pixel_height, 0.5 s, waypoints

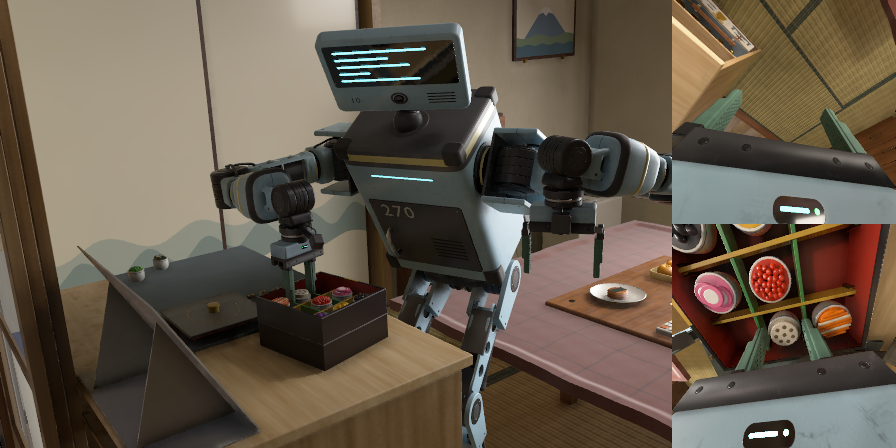R -108 513 1352, 0 100 1, -69 1 -73, 49. L 390 425 1166, 0 100 -1, 93 0 -38, 110. Base. Camera 613, -2 26 97, 100 6 0

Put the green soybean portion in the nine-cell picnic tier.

R298274140500500500500 L560267188 B500500500
